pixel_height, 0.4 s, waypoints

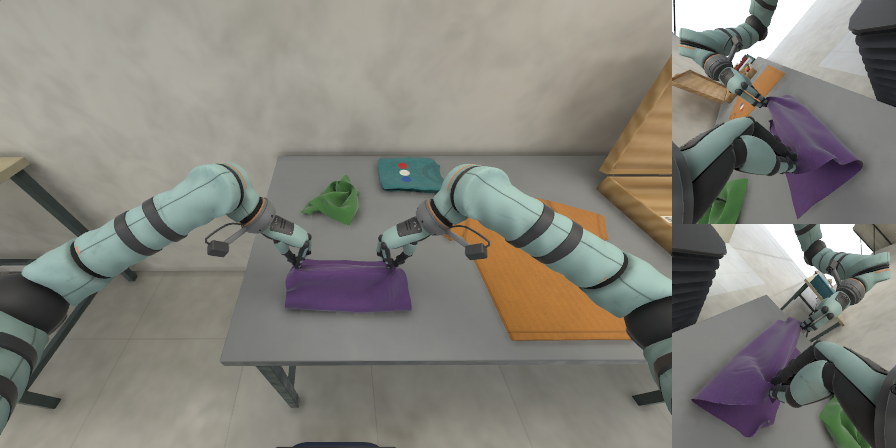R 112 417 288, 0 100 0, -100 0 4, 0, tips 12 32 105, 17 43 106, 4 40 105. L -79 416 291, 0 100 0, -100 0 -2, 0, tips 11 -35 105, 18 -43 106, 4 -38 106. Base. Head 0 35. Camera 506, 0 73 69, 100 0 0

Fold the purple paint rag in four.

R388257068501500500500t501514495i499490496m500496498 L299256068500500500500t503486496i499511497m500504497 B500500500 E501500
